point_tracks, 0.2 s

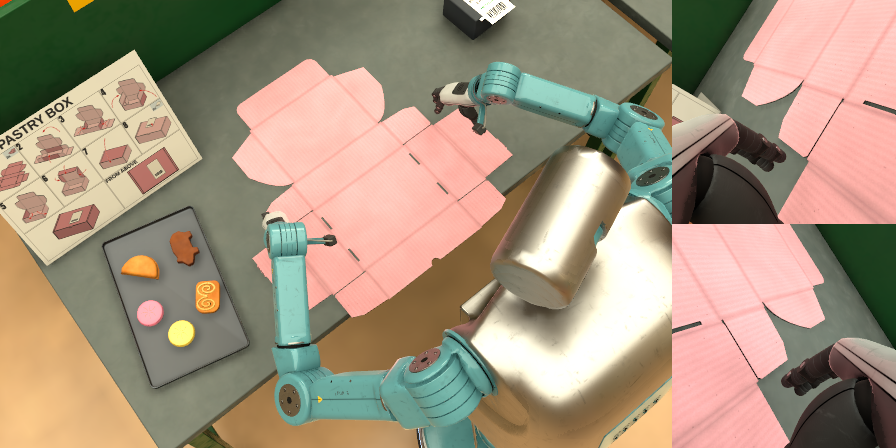R 277 -239 1694, 22 38 90, -78 -48 40, 96, tips 15 -12 123, 21 101 126, 4 106 125. L -113 50 1593, 1 54 84, 38 78 -50, 96, tips 15 12 123, 22 -103 125, 4 -106 125. Base. Camera 1527, -6 -40 -91
0: (453.7, 87.5, 1.587)
1: (480.2, 127.7, 1.671)
2: (436.4, 105.9, 1.717)
3: (0.015, -0.012, 0.123)
4: (0.021, 0.101, 0.126)
5: (0.004, 0.106, 0.125)
10: (277.1, 215.4, 1.492)
11: (291.2, 268.6, 1.564)
12: (272.3, 225.2, 1.623)
13: (0.015, 0.012, 0.123)
14: (0.022, -0.103, 0.125)
15: (0.004, -0.106, 0.125)
base: (0.000, 0.000, 0.000)

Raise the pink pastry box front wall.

0: (453.6, 87.6, 1.587)
1: (480.0, 127.7, 1.671)
2: (436.3, 105.9, 1.718)
4: (0.021, 0.106, 0.124)
5: (0.004, 0.105, 0.125)
10: (277.0, 215.5, 1.493)
11: (291.1, 268.7, 1.564)
12: (272.2, 225.3, 1.623)
14: (0.022, -0.105, 0.125)
